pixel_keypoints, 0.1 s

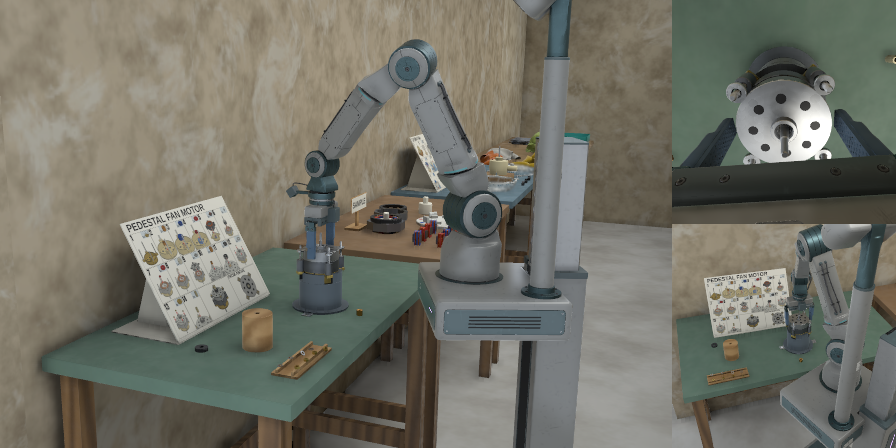R -39 66 1992, -2 98 21, 39 -19 90, 106. Base. Camera 1450, 1 -98 -21

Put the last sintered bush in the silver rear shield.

R485457498474533498494517498 B500500500
